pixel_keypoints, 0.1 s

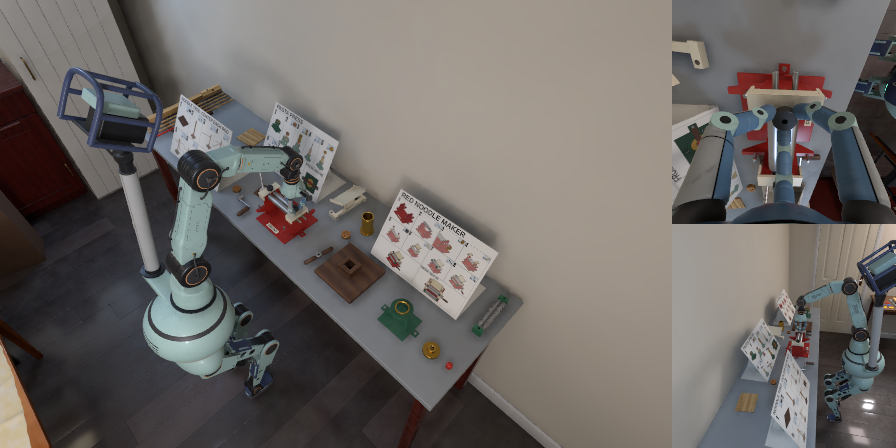R -164 -67 1706, 0 65 76, -96 22 -18, 23, tips 0 -19 146, 18 10 146, -16 9 147. Base. Camera 1396, -2 -65 -76

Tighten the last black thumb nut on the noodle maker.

R456442499462474496455473503t500506498i492495496m509496496 B500500500
